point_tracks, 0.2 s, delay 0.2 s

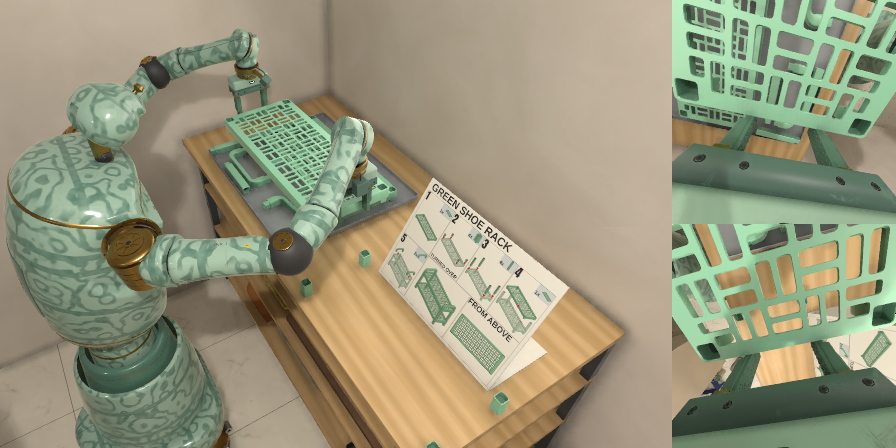R 38 -31 1218, 2 74 67, 84 -37 39, 70. L -257 -348 1559, 0 72 69, -84 38 -38, 70. Base. Camera 1825, -1 -73 -68
0: (350.9, 169.6, 1.138)
1: (335.0, 217.1, 1.200)
2: (366.4, 203.6, 1.235)
10: (246.6, 73.7, 1.476)
11: (238.1, 114.1, 1.542)
12: (264.7, 105.6, 1.577)
base: (0.000, 0.000, 0.000)

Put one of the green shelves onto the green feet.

0: (347.6, 166.6, 1.144)
1: (331.2, 213.4, 1.208)
2: (362.5, 200.1, 1.243)
10: (247.5, 74.7, 1.469)
11: (239.3, 115.8, 1.533)
12: (265.9, 107.1, 1.568)
base: (0.000, -0.003, 0.000)
